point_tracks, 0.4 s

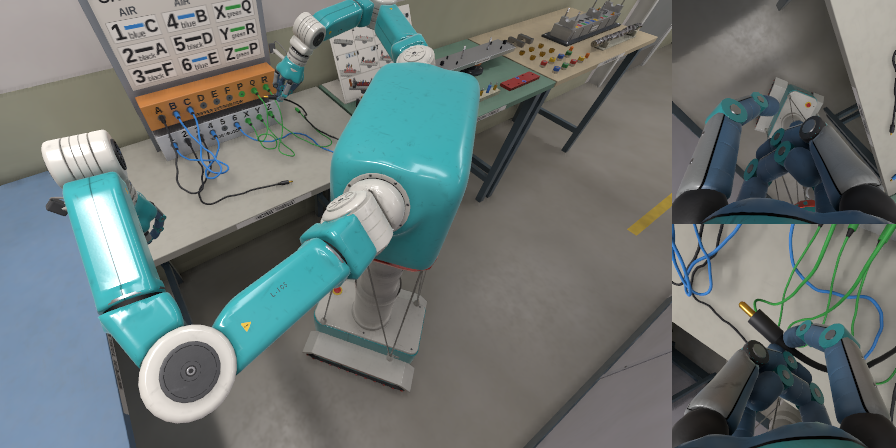R -179 -397 1014, -50 60 62, 85 19 50, 0, tips 0 18 95, 9 0 119, 0 -16 67, -8 0 119. L -349 28 590, -16 50 85, -75 -62 22, 0, tips 0 -18 95, 15 0 123, 0 16 67, -15 0 123. Base. Camera 1597, 1 -62 -78
0: (294.1, 61.5, 0.940)
1: (274.9, 95.2, 1.009)
2: (280.9, 97.6, 1.019)
3: (0.000, 0.018, 0.095)
4: (0.009, 0.000, 0.119)
5: (0.000, -0.016, 0.067)
6: (-0.008, 0.000, 0.119)
10: (117.1, 202.0, 0.488)
11: (140.6, 235.2, 0.592)
12: (147.4, 242.1, 0.587)
13: (0.000, -0.018, 0.095)
14: (0.015, 0.000, 0.123)
15: (0.000, 0.016, 0.067)
16: (-0.015, 0.000, 0.123)
base: (0.000, 0.000, 0.000)

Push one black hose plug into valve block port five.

0: (276.6, 72.3, 0.909)
1: (258.8, 100.7, 0.995)
2: (264.6, 104.5, 1.001)
3: (0.000, 0.023, 0.084)
4: (-0.004, 0.000, 0.111)
5: (0.000, -0.016, 0.075)
6: (0.005, 0.000, 0.111)
10: (117.3, 202.0, 0.488)
11: (140.8, 235.2, 0.592)
12: (147.6, 242.1, 0.587)
13: (0.000, -0.024, 0.085)
15: (0.000, 0.017, 0.076)
